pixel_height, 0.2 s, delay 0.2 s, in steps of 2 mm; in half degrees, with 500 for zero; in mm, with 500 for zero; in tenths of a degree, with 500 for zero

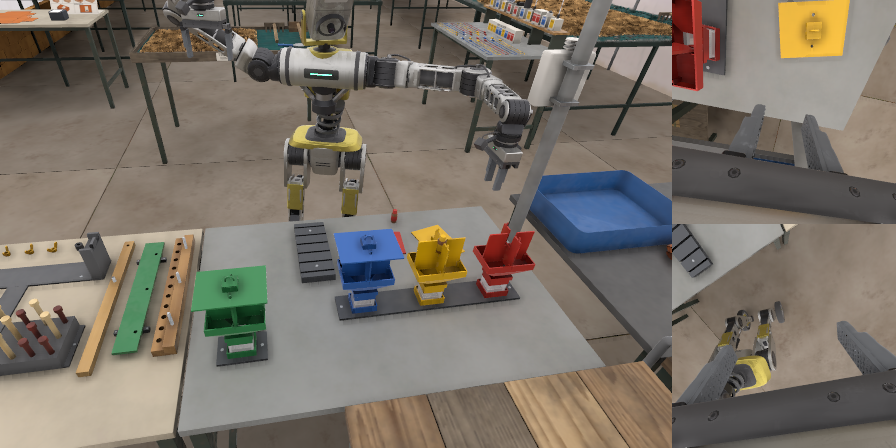R -358 334 1221, 0 100 0, -99 0 12, 110. L 467 596 981, 0 100 0, -15 0 99, 41. Base. Camera 1651, 2 61 79, 100 -3 0

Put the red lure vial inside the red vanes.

R209053658 L461185507500499500491 B500500500
